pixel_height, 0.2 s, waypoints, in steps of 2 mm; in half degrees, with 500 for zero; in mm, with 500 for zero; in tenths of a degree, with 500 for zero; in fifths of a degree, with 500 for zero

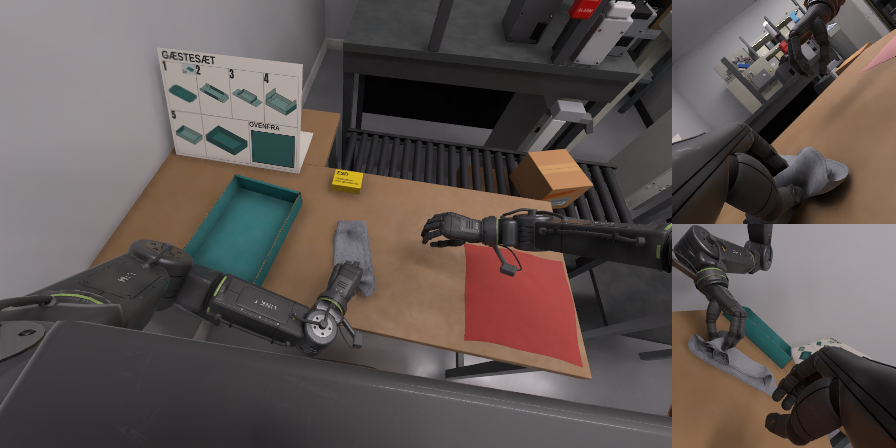R 224 590 306, -45 89 13, -85 -47 25, 12, tips 12 27 104, 18 51 105, 3 51 105, -11 52 102, -23 54 91. L 49 652 241, 23 86 45, -39 50 -77, 8, tips 15 -28 104, 15 -49 106, 4 -47 106, -11 -44 103, -24 -42 92. Base. Head 8 59. Camera 1473, 0 86 52, 100 0 0

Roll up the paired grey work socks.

R429241441500500500501t500500501i500500500m500500500r500500500l500500500 L355276409498500501492t500485495i502514496m500507497r501503499l500501500 B500500500
